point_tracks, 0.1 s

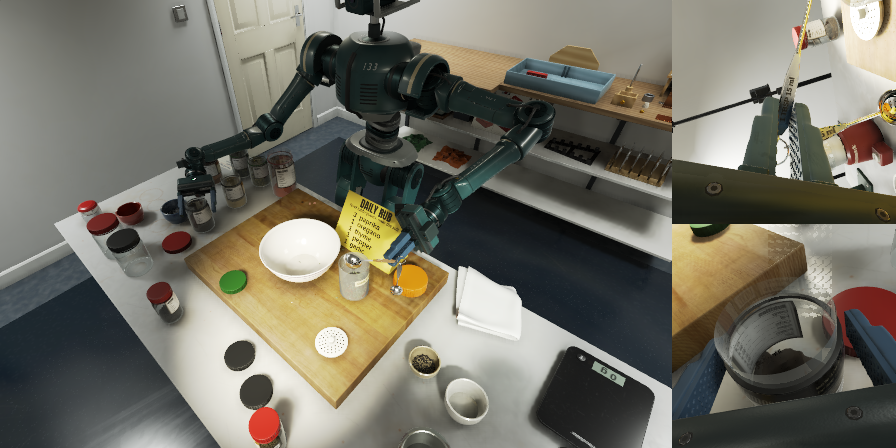R -449 -43 1174, 20 89 -41, -98 17 -12, 89. L 123 74 796, -68 65 -36, 49 75 44, 10. Base. Camera 809, -4 -74 -67
0: (195.2, 178.6, 1.223)
1: (214.0, 206.9, 1.181)
2: (179.7, 212.4, 1.167)
10: (422.9, 221.4, 0.838)
11: (393.7, 261.4, 0.803)
12: (387.9, 251.6, 0.789)
base: (0.000, 0.000, 0.000)

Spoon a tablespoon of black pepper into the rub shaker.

0: (194.3, 175.7, 1.221)
1: (213.1, 204.0, 1.180)
2: (178.7, 209.4, 1.166)
10: (423.4, 223.8, 0.852)
11: (393.0, 257.1, 0.801)
12: (389.3, 249.8, 0.795)
